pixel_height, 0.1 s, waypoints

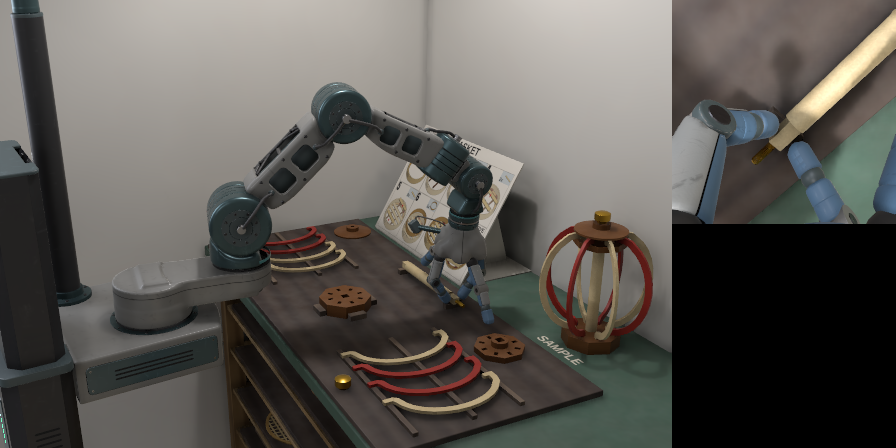R 232 708 1500, -5 99 11, 91 0 41, 19, tips 0 -19 157, 120 0 141, 0 18 157, -120 0 141. Base. Camera 753, -1 35 94, 100 2 0

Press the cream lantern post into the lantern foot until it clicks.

R454292045500500500497t500501500i504500497m500499500r496500497 B500500500
